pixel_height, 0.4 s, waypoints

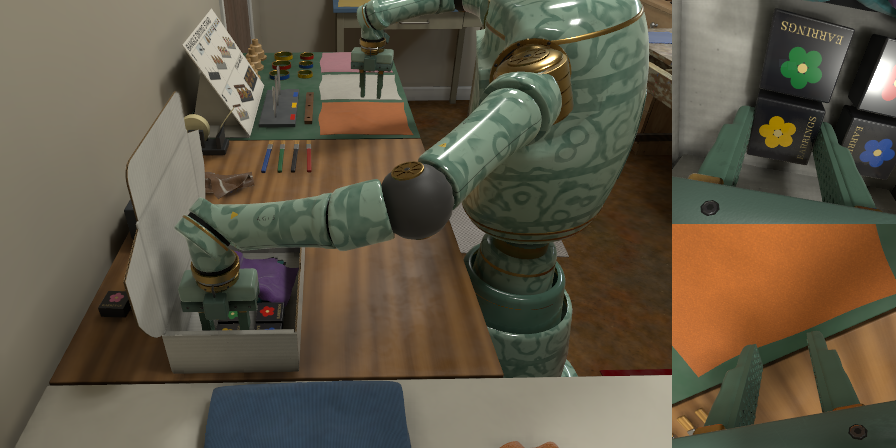R 97 535 1429, 0 100 1, 98 0 -22, 35. L -176 624 589, 1 100 0, 100 -1 2, 44. Base. Camera 648, 0 57 82, 100 0 0

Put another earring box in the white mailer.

R370092113 L228333024499501500507 B500500500
